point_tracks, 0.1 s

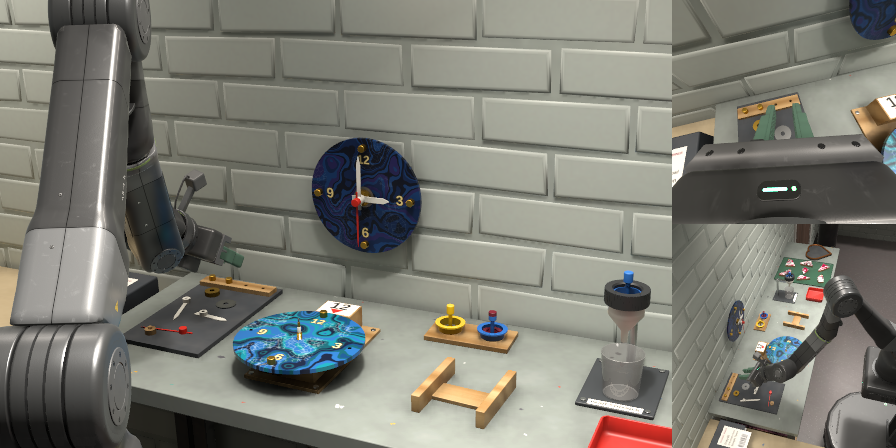R -175 55 1542, 49 30 82, 81 18 -56, 24. Base. Camera 649, -4 -94 -33
0: (181.4, 235.5, 1.444)
1: (217.6, 254.0, 1.554)
2: (237.5, 259.5, 1.530)
base: (0.000, 0.000, 0.000)

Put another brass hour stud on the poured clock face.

0: (181.7, 233.2, 1.487)
1: (213.0, 250.3, 1.600)
2: (233.6, 254.8, 1.578)
